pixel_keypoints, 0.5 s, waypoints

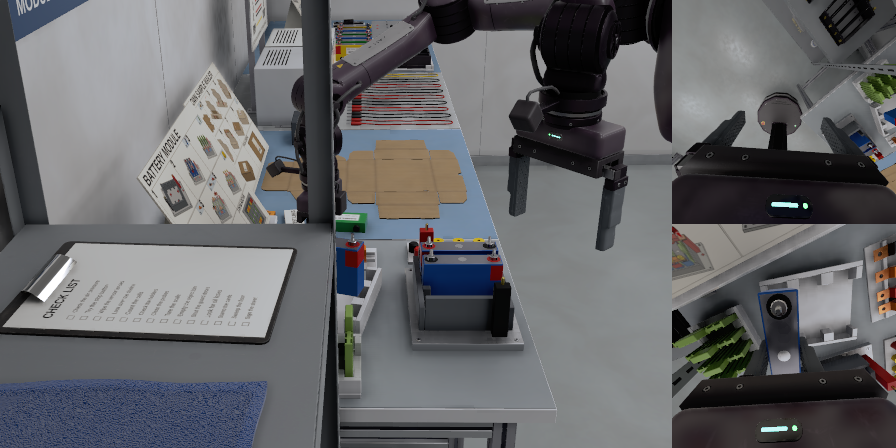R -27 44 1475, 2 90 43, 33 -41 85, 40. L 254 -4 920, 2 91 42, -62 -32 71, 110. Base. Camera 829, -2 -91 -42

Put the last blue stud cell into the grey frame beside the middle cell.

R529387479517486490542479467 L732342500677468500771523500 B500500500
